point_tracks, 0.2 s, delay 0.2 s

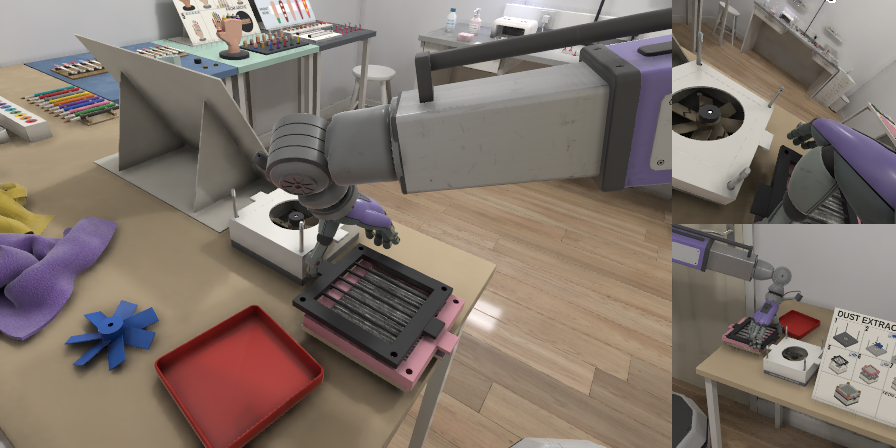R 14 43 618, -11 80 59, 72 -35 60, 93, tips 15 -17 119, 21 110 116, 4 112 119, -12 113 115, -28 108 94. Base. Camera 1216, 5 -81 -58
0: (355.1, 182.9, 0.547)
1: (315.8, 267.0, 0.584)
2: (369.5, 237.5, 0.652)
3: (0.015, -0.017, 0.119)
4: (0.021, 0.110, 0.116)
5: (0.004, 0.112, 0.119)
6: (-0.012, 0.113, 0.115)
7: (-0.028, 0.108, 0.094)
base: (0.000, 0.000, 0.000)

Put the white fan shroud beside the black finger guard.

0: (348.6, 134.0, 0.513)
1: (318.4, 233.0, 0.541)
2: (355.1, 195.8, 0.625)
3: (0.015, -0.018, 0.118)
7: (-0.028, 0.108, 0.095)
